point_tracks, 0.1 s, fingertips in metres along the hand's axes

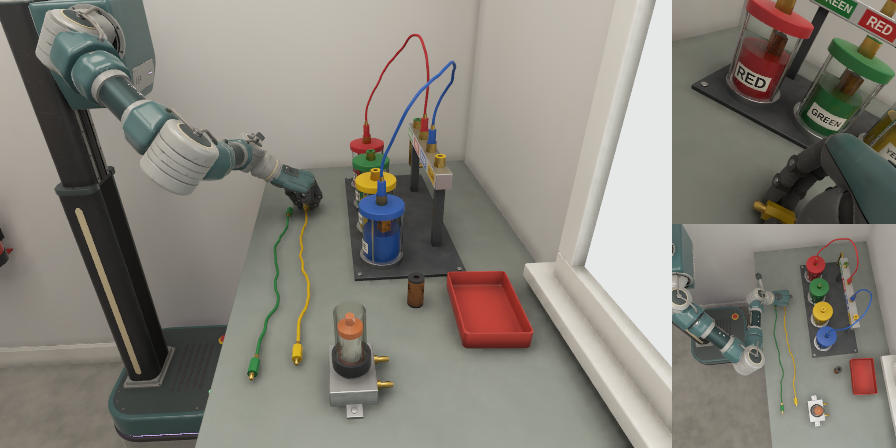R -78 -53 1196, 16 72 68, 98 -16 -6, 11, tips 16 32 124, 25 57 125, 6 58 125, -9 40 59, -21 40 53. Base. Camera 1356, -5 -87 -49
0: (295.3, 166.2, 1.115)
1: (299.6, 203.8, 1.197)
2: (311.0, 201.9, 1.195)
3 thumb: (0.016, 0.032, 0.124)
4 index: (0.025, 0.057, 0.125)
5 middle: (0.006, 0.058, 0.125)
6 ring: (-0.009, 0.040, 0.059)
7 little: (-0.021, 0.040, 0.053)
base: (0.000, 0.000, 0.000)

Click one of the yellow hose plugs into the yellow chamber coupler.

0: (290.9, 154.3, 1.108)
1: (300.5, 195.0, 1.181)
2: (307.9, 192.8, 1.180)
3 thumb: (0.018, 0.056, 0.114)
4 index: (0.022, 0.045, 0.120)
5 middle: (0.006, 0.047, 0.120)
6 ring: (-0.009, 0.040, 0.058)
7 little: (-0.021, 0.040, 0.052)
